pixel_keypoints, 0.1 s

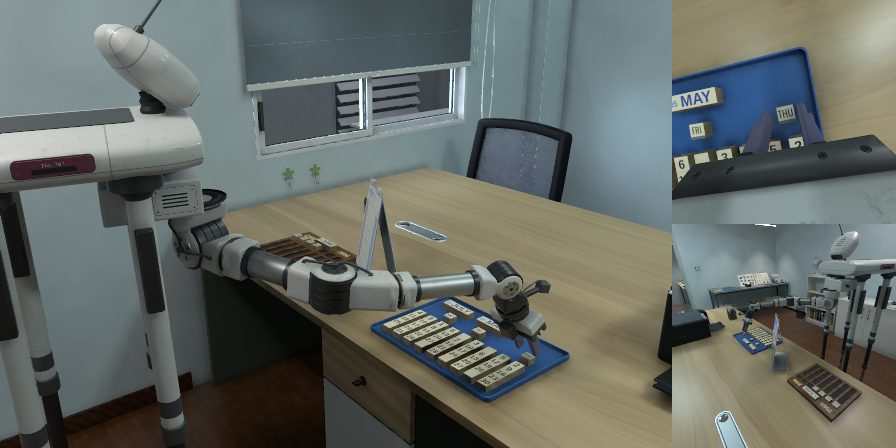R 440 280 1433, 40 73 55, 59 26 -77, 35. Base. Camera 1558, -3 -94 -34

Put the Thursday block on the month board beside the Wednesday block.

R676630501679674501699688501 B500500500
